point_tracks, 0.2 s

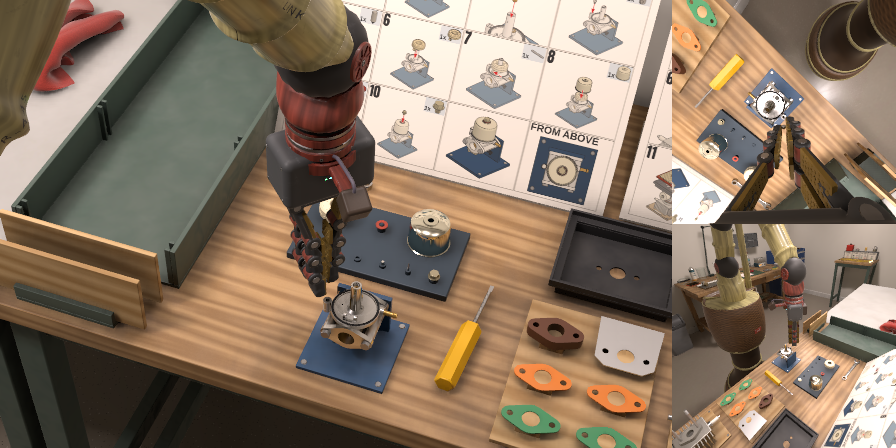R -15 44 1144, -1 69 72, -91 30 -30, 6. Base. Camera 947, 2 -70 -71
0: (319.7, 181.7, 1.057)
1: (331.6, 262.3, 1.148)
2: (308.3, 270.2, 1.140)
base: (0.000, 0.000, 0.000)

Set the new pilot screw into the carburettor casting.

0: (324.3, 194.1, 1.057)
1: (332.6, 274.9, 1.146)
2: (314.8, 281.1, 1.140)
